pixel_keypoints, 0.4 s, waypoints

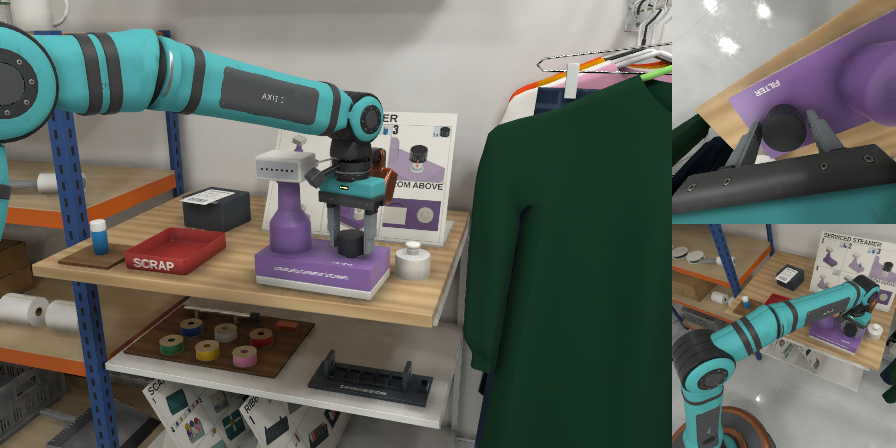R 28 34 1083, 0 95 30, -82 -16 54, 62. Camera 443, -1 -95 -30

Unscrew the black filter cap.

R515429500522531506507523494
